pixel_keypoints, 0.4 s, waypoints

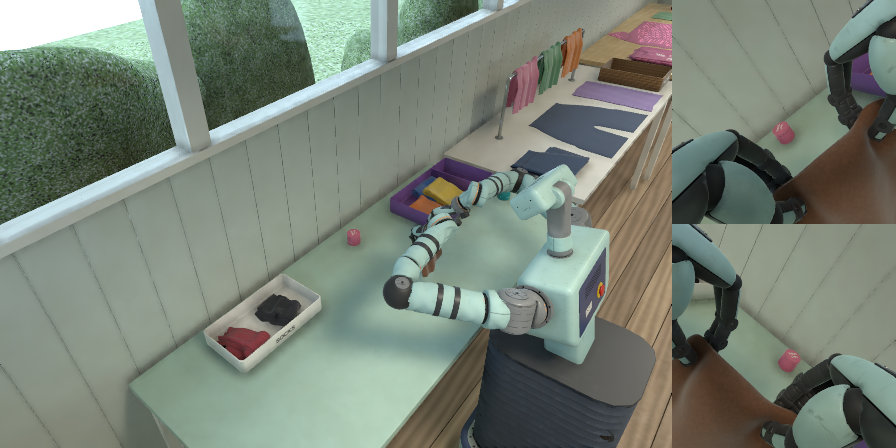R 352 24 1750, -15 88 46, -83 -37 42, 5, tips 15 33 103, 17 52 105, 4 51 104. L 293 70 1694, 16 63 76, 70 47 -54, 6, tips 14 -33 103, 17 -51 105, 4 -52 104. Base. Camera 1267, -5 -80 -59

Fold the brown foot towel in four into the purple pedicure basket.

R606463500600510502597508499t500514494i499489496m500496499 L583496500586531502582527499t501487495i500510497m500505498 B500388500
